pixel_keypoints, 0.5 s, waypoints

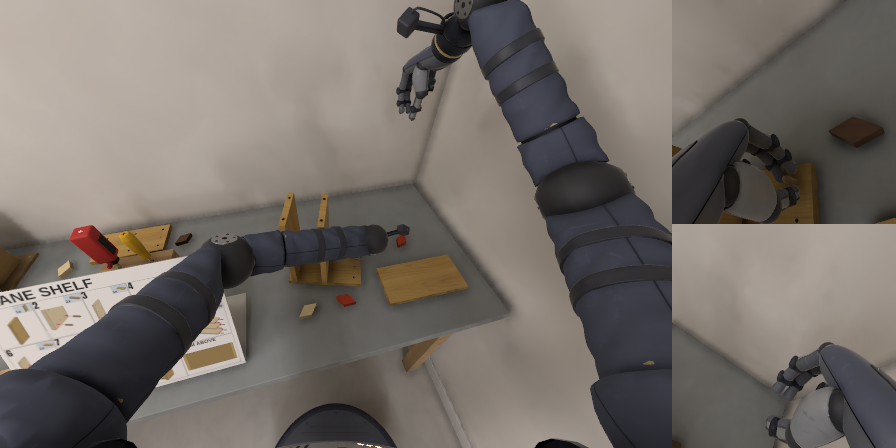R 168 -261 552, 0 68 74, -25 -71 66, 21, tips 15 29 125, 24 64 125, 6 65 126, -10 40 66, -22 39 60. L 62 93 772, 0 68 73, 35 69 -64, 9, tips 15 -35 124, 23 -60 125, 6 -58 124, -9 -41 64, -21 -39 58. Base. Head 0 47. Camera 670, 0 -68 -73

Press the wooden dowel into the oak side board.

R585234500577336495567323504t500500500i500500500m500500500r500500500l501500500 L521502491521546488516533496t500503500i500500500m500497500r499500502l500500501 B499500500
